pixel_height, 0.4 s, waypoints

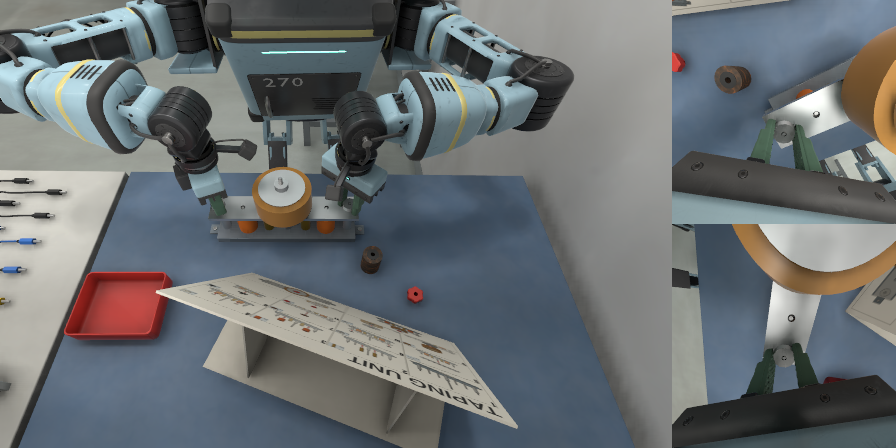R -216 551 397, 0 100 0, 42 0 -91, 25. L 48 552 401, 0 100 0, -79 0 62, 25. Base. Camera 652, 3 84 54, 100 -4 0

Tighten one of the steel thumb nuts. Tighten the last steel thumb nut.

R216201101500502501517 L349203100500502500517 B500500500
